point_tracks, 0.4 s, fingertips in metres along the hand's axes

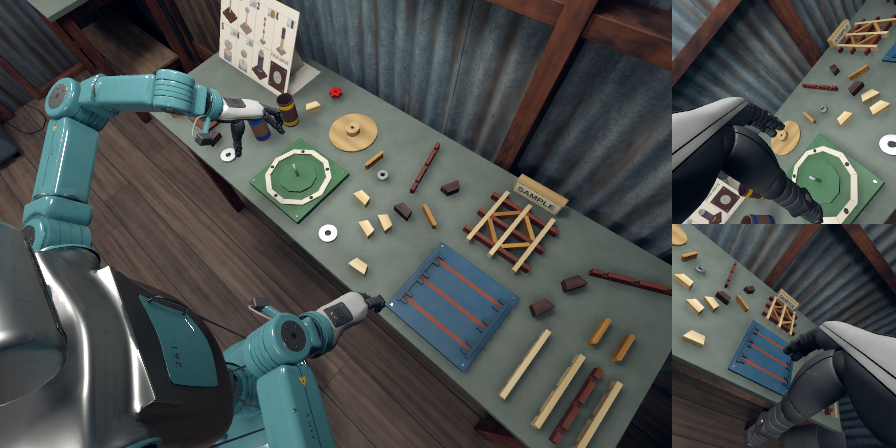R 24 180 664, 12 45 88, 83 -54 17, 96, tips 15 -11 123, 21 104 125, 4 105 125. L -180 -198 844, 12 45 88, -83 53 -16, 96, tips 15 11 123, 21 -104 125, 4 -105 125. Base. Camera 967, -12 -45 -88
0: (341.2, 304.0, 0.558)
1: (321.7, 339.0, 0.654)
2: (373.0, 302.4, 0.674)
3 thumb: (0.015, -0.011, 0.123)
4 index: (0.021, 0.104, 0.125)
5 middle: (0.004, 0.105, 0.125)
10: (240.5, 100.7, 0.738)
11: (236.8, 151.5, 0.835)
12: (279.4, 127.1, 0.854)
13 thumb: (0.015, 0.011, 0.123)
14 index: (0.021, -0.104, 0.125)
15 middle: (0.004, -0.105, 0.125)
base: (0.000, 0.000, 0.000)

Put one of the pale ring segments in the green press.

0: (352.4, 300.8, 0.638)
1: (341.6, 329.8, 0.734)
2: (371.2, 302.7, 0.753)
3 thumb: (0.015, 0.009, 0.124)
4 index: (0.021, 0.084, 0.126)
5 middle: (0.004, 0.085, 0.125)
10: (275.3, 127.1, 0.776)
11: (273.2, 169.1, 0.876)
12: (302.6, 152.6, 0.889)
13 thumb: (0.015, -0.009, 0.124)
14 index: (0.021, -0.084, 0.126)
15 middle: (0.004, -0.084, 0.125)
